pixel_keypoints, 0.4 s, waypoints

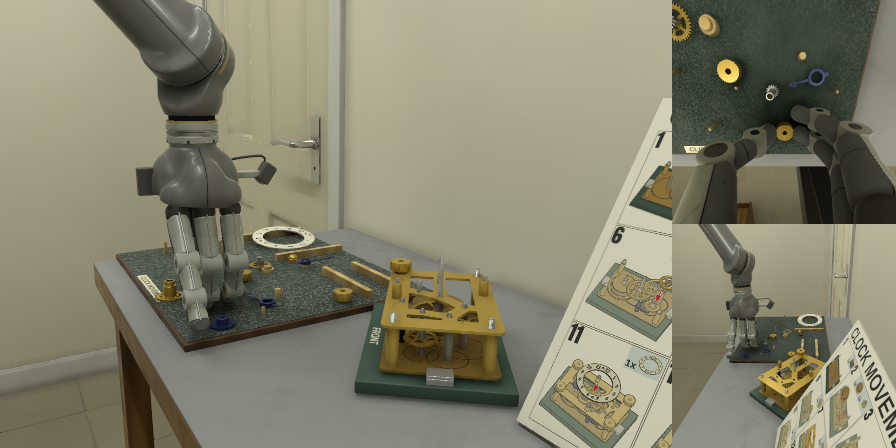R -168 78 696, -1 97 23, 46 21 -86, 21, tips 0 -22 175, 30 17 177, 0 22 178, -30 118 163. Base. Camera 267, 1 -97 -22

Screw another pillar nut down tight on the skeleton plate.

R358405488360547479365556498t500505499i500497500m500493498r500486509 B500500500
